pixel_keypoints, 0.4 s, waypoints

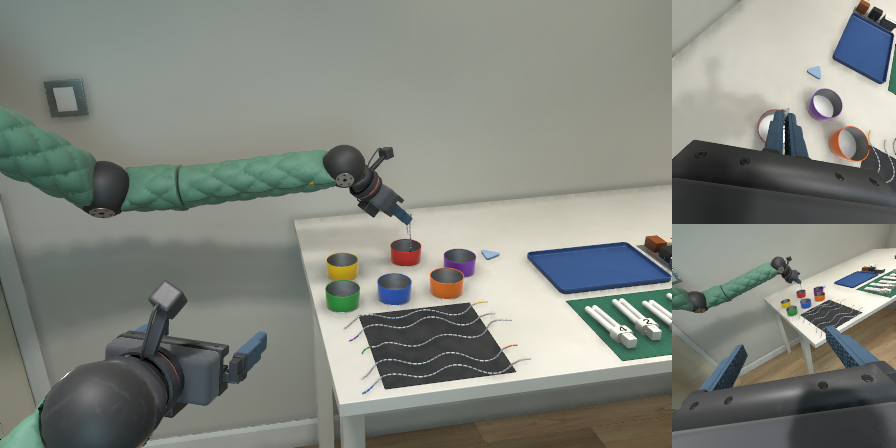R -144 127 720, 23 -15 96, 97 10 -22, 110. L 153 -14 1418, 65 50 57, 45 35 -82, 5. Camera 1467, -3 -91 -41

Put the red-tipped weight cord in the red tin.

R319725500321654500426677500 L534488521568530522564525518
